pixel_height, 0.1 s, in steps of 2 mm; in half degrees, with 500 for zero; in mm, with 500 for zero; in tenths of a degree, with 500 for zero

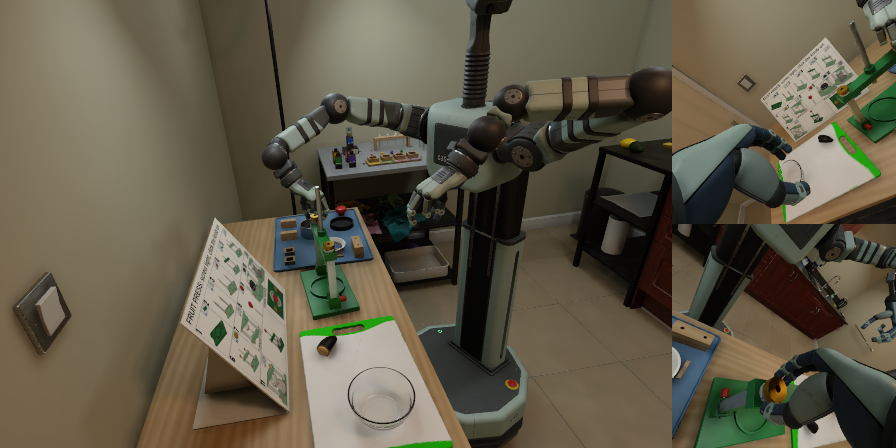R -95 477 1005, 1 100 1, 92 0 -39, 31, tips 13 17 104, 20 60 106, 5 61 105, -8 34 55. L 161 367 727, -12 99 5, 92 9 38, 40, tips 13 -13 104, 19 -65 105, 5 -66 105, -9 -34 55. Base. Camera 1529, -3 45 89, 100 7 0

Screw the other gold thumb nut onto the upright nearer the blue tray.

R314215526500504500491t500504500i500494500m500495500r500500499 L425218581500500500501t500500500i500500500m500499500r500499500 B500500500
